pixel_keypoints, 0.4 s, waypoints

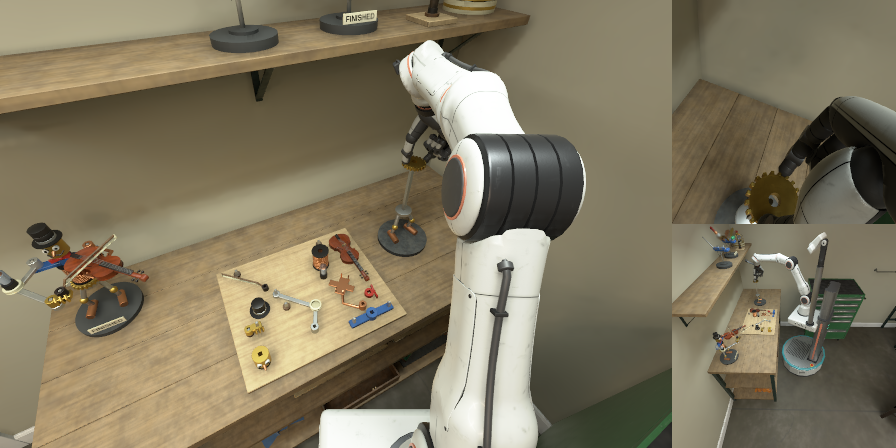R 235 -189 865, -23 58 78, 92 -12 36, 32, tips 20 29 176, 21 100 178, 9 64 89, -14 60 80, -31 60 72. Base. Head 0 45. Camera 803, 0 -71 -71

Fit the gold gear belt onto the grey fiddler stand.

R601351507575403510585402503t503530492i504474494m500500500r499500501l501499500
